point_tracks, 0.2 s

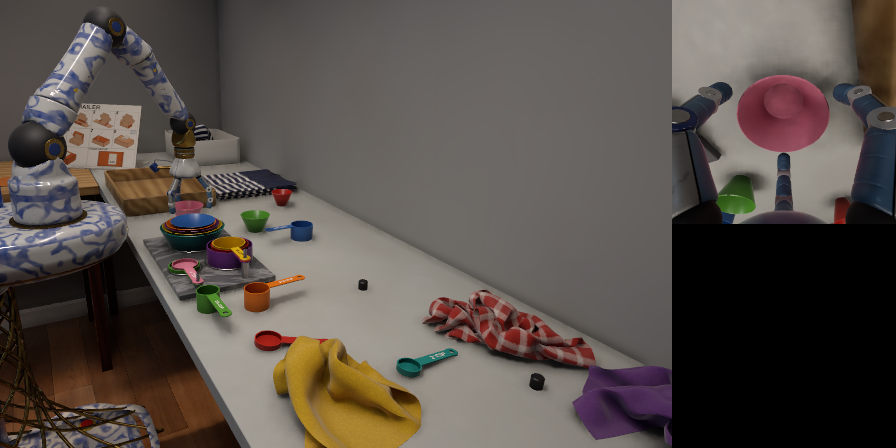R -467 -62 1498, -5 95 32, 35 -28 89, 116, tips 0 -67 146, 56 32 146, -58 33 147. Base. Camera 503, 4 -94 -33
0: (184.1, 165.3, 1.461)
1: (171.7, 208.5, 1.437)
2: (199.1, 198.1, 1.559)
3: (0.000, -0.067, 0.146)
4: (0.056, 0.032, 0.146)
5: (-0.058, 0.033, 0.147)
base: (0.000, 0.000, 0.000)

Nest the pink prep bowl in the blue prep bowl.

0: (183.9, 165.3, 1.460)
1: (172.4, 208.2, 1.441)
2: (198.3, 198.2, 1.555)
3: (0.000, -0.064, 0.146)
4: (0.051, 0.029, 0.146)
5: (-0.054, 0.032, 0.147)
